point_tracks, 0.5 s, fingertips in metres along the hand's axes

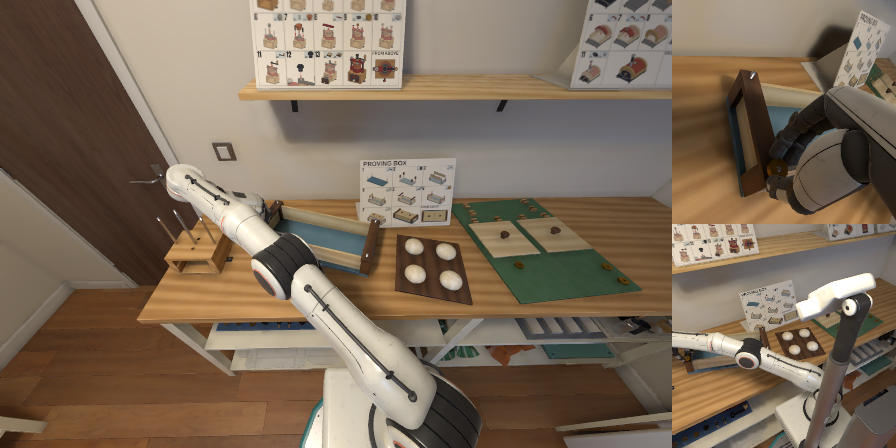R -314 6 861, -1 71 70, 82 -40 41, 23, tips 20 45 176, 34 87 178, 9 90 178, -14 61 79, -31 59 73. Base. Head 0 44. Camera 1615, 0 -72 -70
0: (244.5, 200.1, 0.777)
1: (247.7, 226.8, 0.852)
2: (258.6, 222.3, 0.870)
3 thumb: (0.020, 0.045, 0.176)
4 index: (0.034, 0.087, 0.178)
5 middle: (0.009, 0.090, 0.178)
6 ring: (-0.014, 0.061, 0.079)
7 little: (-0.031, 0.059, 0.073)
base: (0.000, 0.000, 0.000)
head: (0.001, 0.767)

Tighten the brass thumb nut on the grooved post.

0: (244.1, 198.9, 0.773)
1: (248.0, 227.8, 0.841)
2: (257.5, 220.1, 0.872)
3 thumb: (0.021, 0.041, 0.177)
4 index: (0.034, 0.092, 0.178)
5 middle: (0.009, 0.092, 0.177)
6 ring: (-0.014, 0.059, 0.084)
7 little: (-0.030, 0.056, 0.081)
